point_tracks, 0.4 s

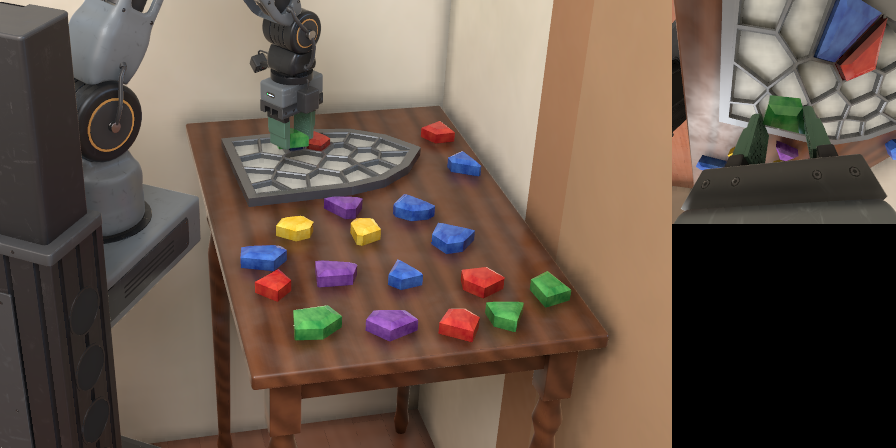R -74 -151 1876, -2 86 51, 68 -36 63, 45. Base. Camera 1680, 3 -86 -50
0: (290.8, 66.4, 1.815)
1: (277.2, 139.2, 1.856)
2: (304.5, 127.2, 1.897)
base: (0.000, 0.000, 0.000)

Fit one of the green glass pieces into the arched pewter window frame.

0: (269.4, 94.7, 1.765)
1: (257.4, 168.1, 1.807)
2: (282.5, 156.9, 1.843)
